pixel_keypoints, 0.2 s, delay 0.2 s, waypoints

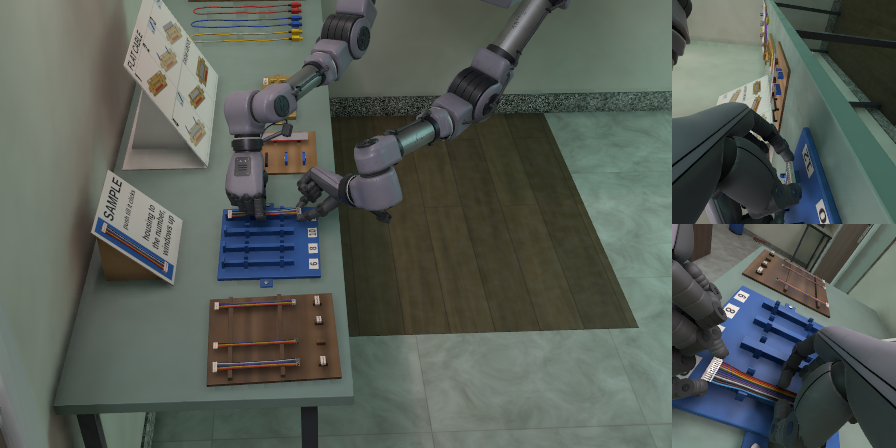R -155 -18 1830, 13 75 64, -11 66 -75, 6, tips 15 31 108, 22 58 110, 5 45 62, -12 43 56, -28 40 51. L -73 -30 1828, -76 54 37, 18 72 -67, 13, tips 15 -28 124, 22 -66 125, 5 -45 63, -12 -43 55, -28 -40 51. Base. Camera 1146, 1 -78 -62

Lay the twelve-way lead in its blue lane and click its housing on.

R414417500426481499425490501t502505498i500494497m500500500r500500500l500499500 L508430500466488499463468501t500501500i500499500m500500500r500501501l500501500 B500501500
